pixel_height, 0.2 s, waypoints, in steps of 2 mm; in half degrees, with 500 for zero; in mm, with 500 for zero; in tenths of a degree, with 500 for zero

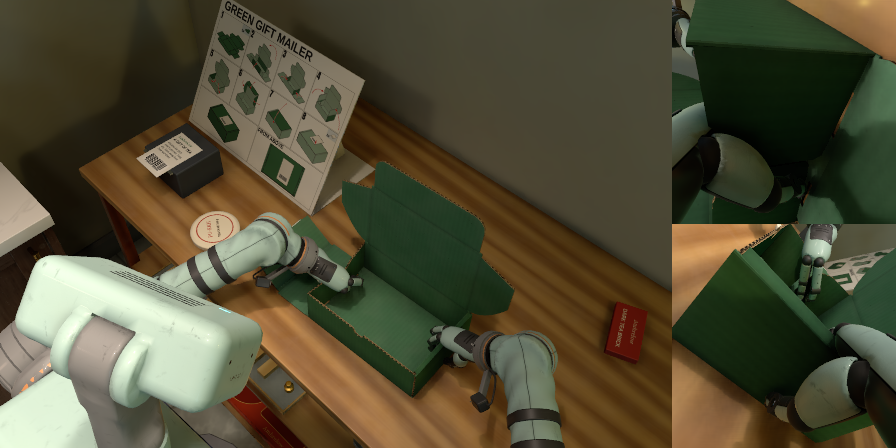R 174 1025 568, -10 99 13, -63 -16 76, 12, tips 13 38 102, 17 61 104, 3 63 104. L 12 1028 732, 39 81 45, -79 5 61, 0, tips 10 -30 104, 17 -40 105, 2 -40 103. Base. Camera 1865, -1 76 65, 100 1 0

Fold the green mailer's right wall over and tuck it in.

R443364410499500500488t501505498i500497500m500499500 L349284413498500501500t506471486i499518490m502507496 B500500500
